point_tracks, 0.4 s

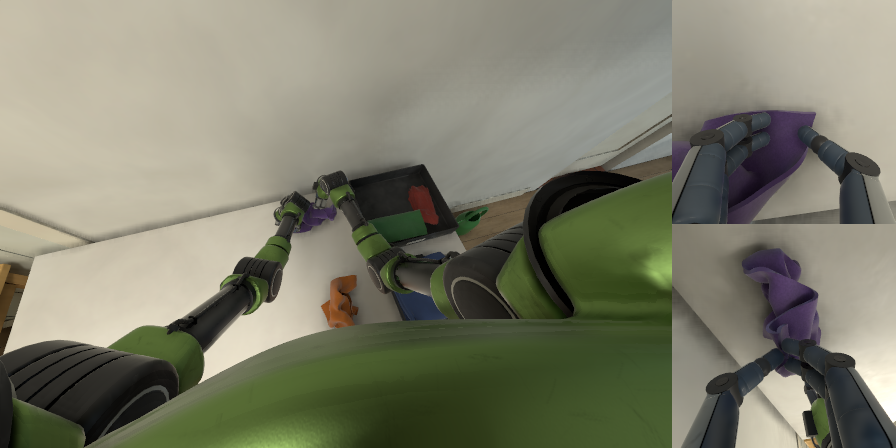R -83 -89 984, -31 50 81, 11 86 -49, 0, tips 0 -9 145, 12 6 146, -12 7 146. L -209 17 1032, 2 43 90, -100 -8 6, 29, tips 0 24 145, 12 -23 146, -12 -22 146. Base. Camera 955, 0 -44 -90
0: (323.7, 185.5, 0.887)
1: (316.0, 201.0, 0.989)
2: (316.4, 204.7, 0.979)
3: (0.000, -0.009, 0.145)
4: (0.012, 0.006, 0.146)
5: (-0.012, 0.007, 0.146)
10: (283.8, 214.7, 0.924)
11: (284.5, 226.4, 1.034)
12: (294.9, 227.2, 1.031)
13: (0.000, 0.024, 0.145)
14: (0.012, -0.023, 0.146)
15: (-0.012, -0.022, 0.146)
base: (0.000, 0.000, 0.000)

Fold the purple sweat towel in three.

0: (323.6, 185.4, 0.887)
1: (316.0, 200.9, 0.989)
2: (316.3, 204.7, 0.979)
3: (0.000, 0.013, 0.133)
4: (0.012, -0.011, 0.138)
5: (-0.012, -0.011, 0.137)
10: (283.9, 214.8, 0.926)
11: (285.5, 226.6, 1.035)
12: (294.1, 227.3, 1.032)
13: (0.000, 0.020, 0.145)
14: (0.012, -0.018, 0.147)
15: (-0.012, -0.018, 0.147)
